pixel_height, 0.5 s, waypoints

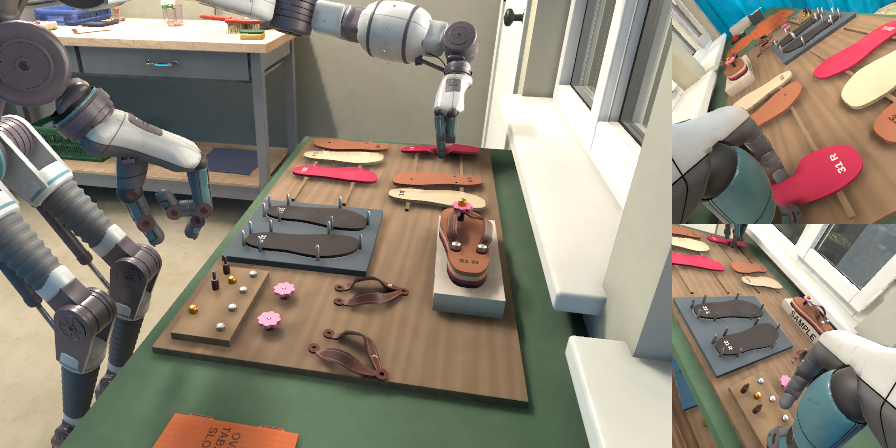R -211 328 607, 0 100 0, 95 0 32, 12, tips 22 35 153, 23 81 155, 8 55 93. L 256 432 1213, 0 100 -2, 19 2 98, 14, tips 22 -34 153, 23 -82 154, 9 -54 86. Base. Camera 464, 0 47 88, 100 0 0

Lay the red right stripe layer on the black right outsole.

R173228136500500500501t500500500i500500500m500500500 L441146031500500500498t501499500i499501500m500500500
